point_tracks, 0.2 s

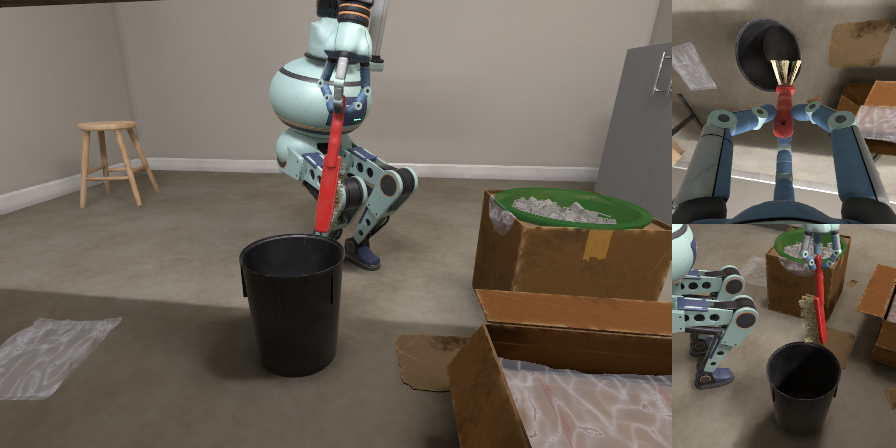R 7 -232 737, -16 95 27, 76 29 -58, 18, tips 0 -19 145, 16 9 145, -13 8 144. Camera 618, -1 -94 -34
0: (348.9, 41.5, 0.705)
1: (331.4, 105.6, 0.748)
2: (346.2, 107.7, 0.726)
3: (0.000, -0.019, 0.145)
4: (0.016, 0.009, 0.145)
5: (-0.013, 0.008, 0.144)

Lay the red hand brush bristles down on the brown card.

0: (369.6, 49.6, 0.715)
1: (356.1, 113.4, 0.746)
2: (366.8, 114.3, 0.736)
3: (0.000, -0.002, 0.136)
4: (-0.004, -0.006, 0.131)
5: (0.004, -0.002, 0.133)
